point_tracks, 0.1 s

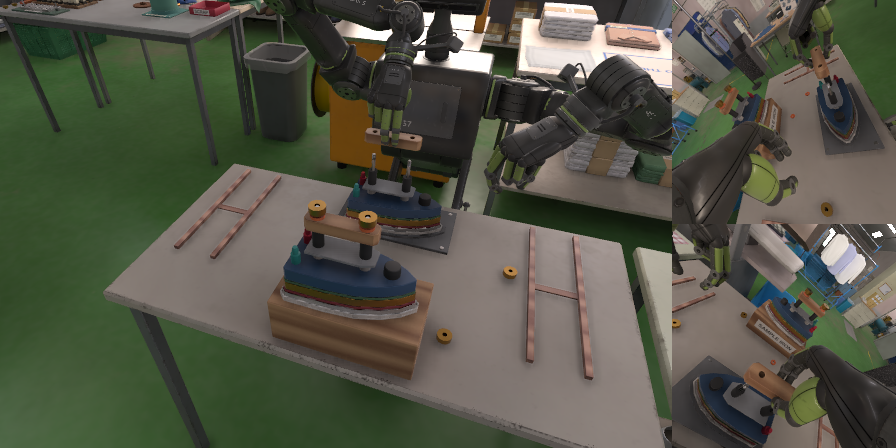R 120 -187 904, -1 77 64, -32 60 -73, 23, tips 15 29 124, 23 67 125, 6 67 125, -10 43 56, -22 42 51. L 317 -74 784, -1 74 68, 100 -4 5, 29, tips 15 -25 124, 23 -68 125, 6 -69 126, -10 -40 66, -21 -39 59. Base. Camera 667, 0 -77 -64
0: (398.2, 78.0, 0.827)
1: (394.6, 129.6, 0.920)
2: (389.9, 138.9, 0.888)
3: (0.015, 0.029, 0.124)
4: (0.023, 0.067, 0.125)
5: (0.006, 0.067, 0.125)
6: (-0.010, 0.043, 0.056)
7: (-0.022, 0.042, 0.051)
10: (529.2, 123.8, 0.703)
11: (521.7, 182.1, 0.786)
12: (495.6, 183.0, 0.783)
13: (0.015, -0.025, 0.124)
14: (0.023, -0.068, 0.125)
15: (0.006, -0.069, 0.126)
16: (-0.010, -0.040, 0.066)
17: (-0.021, -0.039, 0.059)
base: (0.000, 0.000, 0.000)

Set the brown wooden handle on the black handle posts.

0: (397.8, 82.5, 0.833)
1: (393.9, 135.0, 0.920)
2: (390.7, 141.1, 0.899)
3: (0.017, 0.047, 0.119)
4: (0.022, 0.057, 0.122)
5: (0.005, 0.058, 0.121)
6: (-0.010, 0.042, 0.056)
10: (528.7, 123.6, 0.703)
11: (521.2, 181.9, 0.786)
12: (495.2, 182.9, 0.783)
17: (-0.021, -0.040, 0.059)
